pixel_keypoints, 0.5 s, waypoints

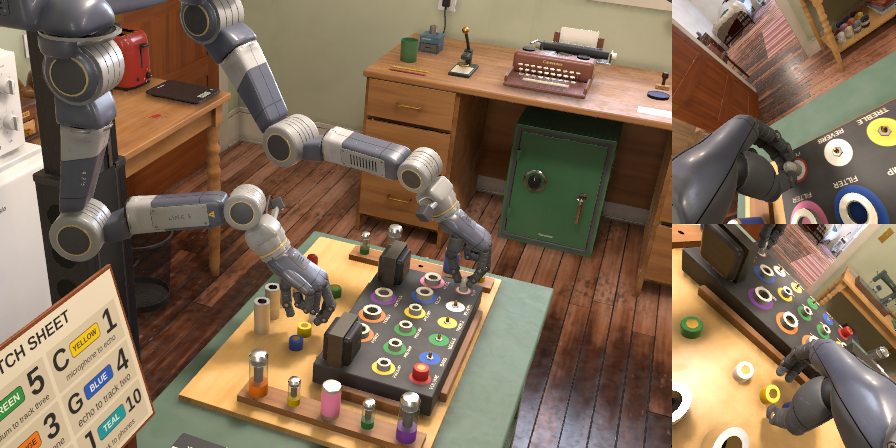R -57 165 1534, -6 88 47, 97 16 -18, 38, tips 15 20 125, 24 74 125, 6 73 125, -10 40 66, -21 39 60. L 253 106 1626, -6 89 46, -97 -16 19, 7, tips 15 -34 124, 24 -57 126, 7 -55 126, -10 -40 66, -22 -39 59. Base. Camera 1754, 6 -89 -46

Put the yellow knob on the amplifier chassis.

R471548500454627500481636500t500500500i500500500m500500500r500500500l500500499 L635499500621578500632582501t502481494i498507497m499505496r500500495l501500497 B500500500
